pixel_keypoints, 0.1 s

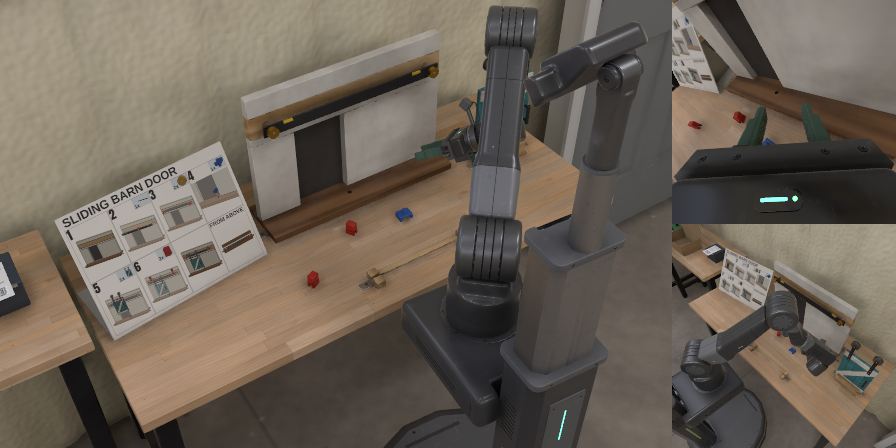R 219 -180 2090, -85 21 48, 38 -40 84, 46. Base. Camera 1430, -4 -74 -67

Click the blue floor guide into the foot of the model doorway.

R625380506582419503584401502
